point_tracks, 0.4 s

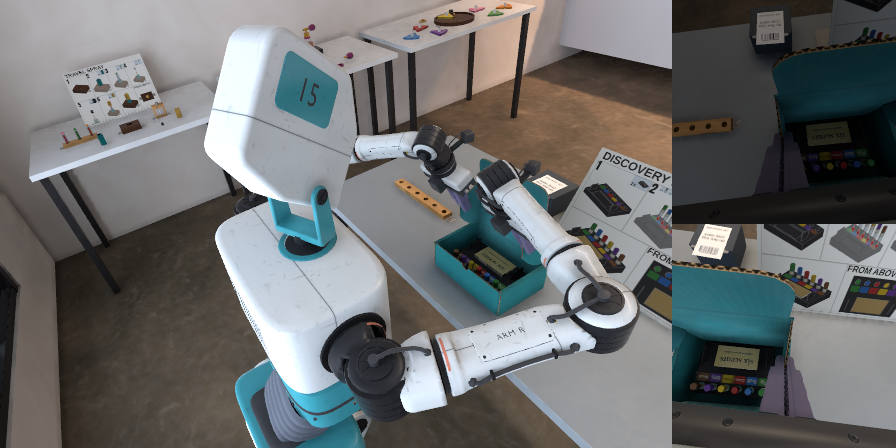R 436 50 984, 52 51 68, 45 51 -73, 2. L 336 -49 1132, 51 50 70, 52 47 -71, 2. Base. Camera 875, -14 -78 -61
0: (514.4, 217.7, 0.902)
1: (523.5, 242.6, 0.992)
2: (531.0, 247.9, 0.976)
10: (448.7, 177.8, 1.048)
11: (466.8, 205.9, 1.124)
12: (460.6, 202.2, 1.140)
base: (0.000, 0.000, 0.000)

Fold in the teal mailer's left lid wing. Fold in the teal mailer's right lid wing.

0: (494.1, 243.0, 0.914)
1: (515.3, 254.4, 0.999)
2: (522.0, 259.4, 0.984)
10: (431.9, 200.0, 1.059)
11: (459.2, 216.2, 1.132)
12: (453.7, 212.8, 1.146)
